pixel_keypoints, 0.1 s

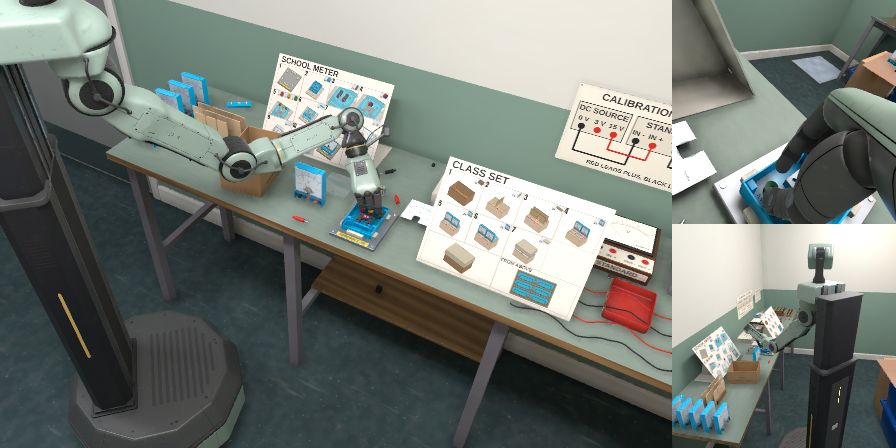R 122 -49 1655, 26 71 65, 4 67 -74, 10, tips 20 35 148, 21 75 149, 8 54 77, -13 52 68. Base. Camera 1947, 2 -73 -68

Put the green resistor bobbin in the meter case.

R529418495538459498539472494t500500500i500500500m500499504r500499503 B500500500
